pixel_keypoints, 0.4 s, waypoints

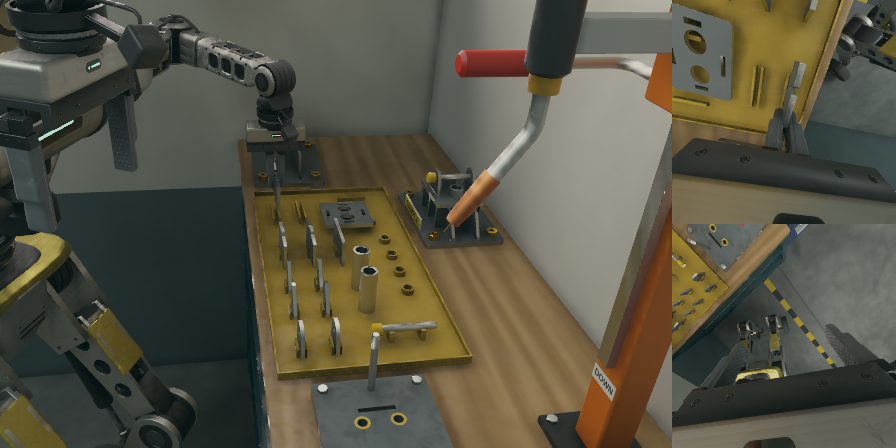R -215 -34 557, -4 86 50, -27 47 -84, 110. L -121 -86 1289, -4 87 50, -98 5 -17, 6. Base. Camera 653, 4 -87 -50

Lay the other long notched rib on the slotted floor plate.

R229231500 L439309602435387598443387597 B500500500
